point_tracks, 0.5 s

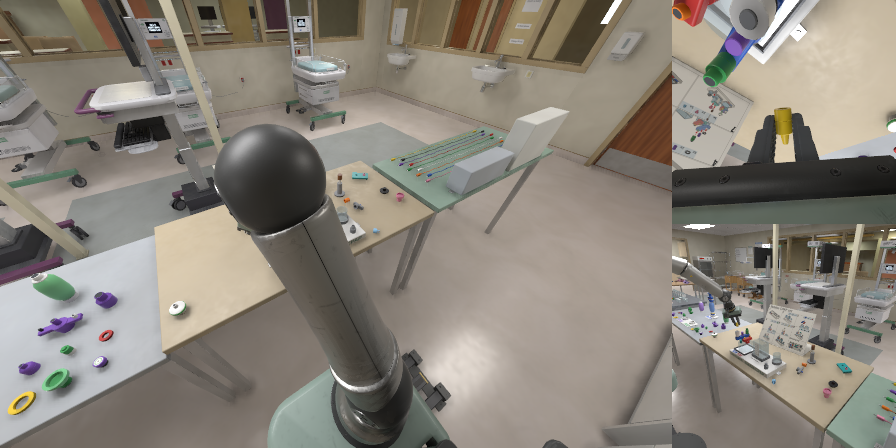R -271 17 728, -34 47 81, -22 80 -56, 17. Base. Camera 706, 0 -72 -69
0: (253.2, 208.8, 0.630)
1: (254.0, 223.7, 0.738)
2: (249.2, 232.8, 0.717)
base: (0.000, 0.000, 0.000)

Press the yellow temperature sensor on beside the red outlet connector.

0: (290.2, 209.5, 0.636)
1: (272.9, 216.7, 0.729)
2: (269.6, 221.2, 0.718)
